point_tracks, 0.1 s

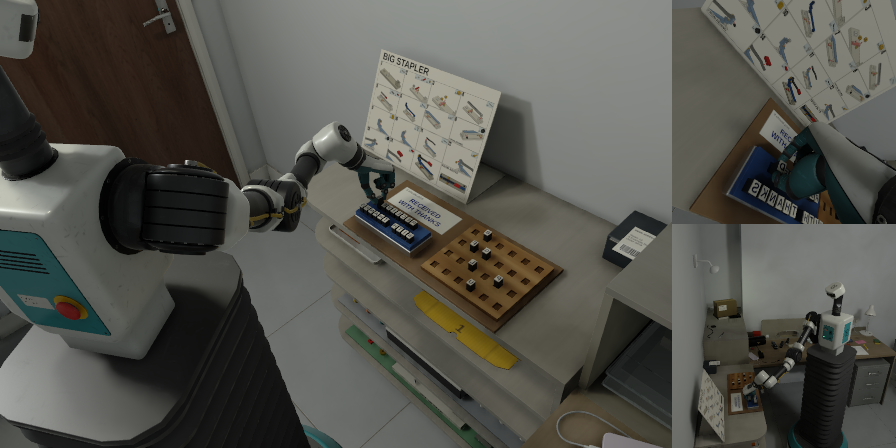R 112 -69 1382, 21 87 44, 81 -41 42, 4, tips 15 32 124, 16 60 125, 7 43 70, -10 41 62, -21 40 56. Base. Camera 965, -15 -73 -67
0: (369.8, 152.9, 1.329)
1: (374.6, 198.0, 1.377)
2: (381.9, 194.3, 1.388)
3: (0.015, 0.032, 0.124)
4: (0.016, 0.060, 0.125)
5: (0.007, 0.043, 0.070)
6: (-0.010, 0.041, 0.062)
7: (-0.021, 0.040, 0.056)
base: (0.000, 0.000, 0.000)

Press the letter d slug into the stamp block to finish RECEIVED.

0: (370.1, 154.6, 1.331)
1: (375.5, 199.1, 1.381)
2: (381.5, 196.1, 1.389)
3: (0.015, 0.036, 0.123)
4: (0.016, 0.055, 0.124)
